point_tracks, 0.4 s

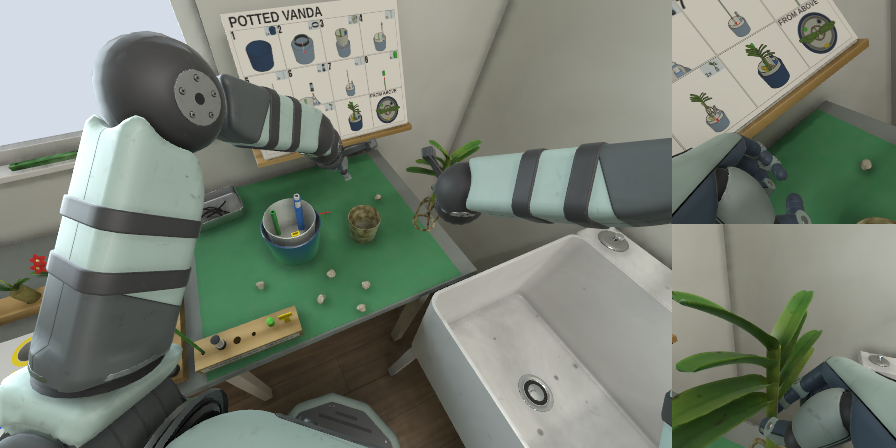R 230 -85 595, -24 -7 97, 94 -28 22, 1, tips 13 29 104, 13 47 106, 5 38 53, -8 36 47. L 26 -129 682, 36 53 77, 25 74 -63, 9, tips 15 -24 91, 15 -54 91, 6 -36 62, -8 -34 55. Base. Head 15 51. Camera 1446, 0 -62 -78
0: (480.7, 180.0, 0.479)
1: (435.0, 185.9, 0.593)
2: (443.1, 183.5, 0.597)
3: (0.013, 0.029, 0.104)
4: (0.013, 0.047, 0.106)
5: (0.005, 0.038, 0.053)
6: (-0.008, 0.036, 0.047)
10: (326.9, 135.2, 0.590)
11: (346.7, 175.6, 0.673)
12: (343.6, 168.6, 0.691)
13: (0.015, -0.024, 0.091)
14: (0.015, -0.054, 0.091)
15: (0.006, -0.036, 0.062)
16: (-0.008, -0.034, 0.055)
base: (0.000, 0.000, 0.000)
head: (0.255, 0.895)

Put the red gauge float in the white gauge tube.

0: (480.9, 180.0, 0.479)
1: (435.4, 185.9, 0.593)
2: (443.0, 183.6, 0.597)
3: (0.013, 0.038, 0.102)
4: (0.015, 0.038, 0.103)
5: (0.005, 0.038, 0.052)
10: (327.4, 154.9, 0.668)
11: (332.6, 192.9, 0.753)
12: (330.1, 186.0, 0.771)
14: (0.015, -0.054, 0.092)
15: (0.006, -0.037, 0.062)
base: (0.000, 0.000, -0.001)
